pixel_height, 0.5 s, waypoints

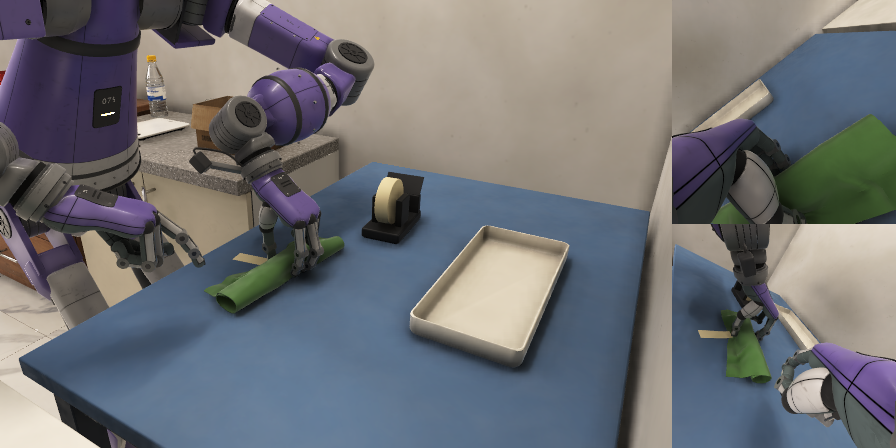R -229 318 536, 17 99 4, 96 -17 22, 0, tips 33 78 94, 29 109 121, 5 40 64, -10 38 59. L -70 378 686, 0 100 0, -82 0 57, 38, tips 15 -11 125, 24 -63 126, 6 -64 126, -10 -40 61. Base. Camera 396, 0 42 91, 100 0 0

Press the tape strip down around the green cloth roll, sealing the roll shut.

Rt500499501i500500501m500500500r500500500 L285261017500500500485t501487499i499507498m500504499r500499496 B500500500
